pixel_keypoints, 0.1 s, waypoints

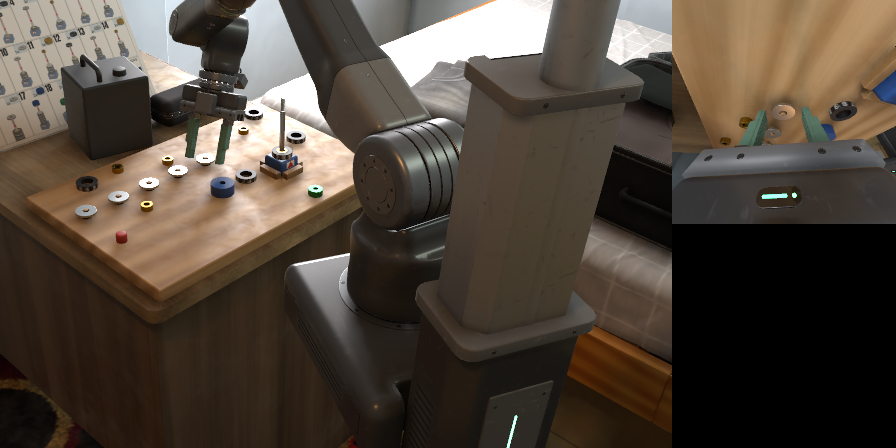R -242 -129 1522, -19 97 16, 95 22 -23, 50. Base. Camera 797, 6 -83 -55

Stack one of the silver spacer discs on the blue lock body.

R380298500362393497376397503 B500500500
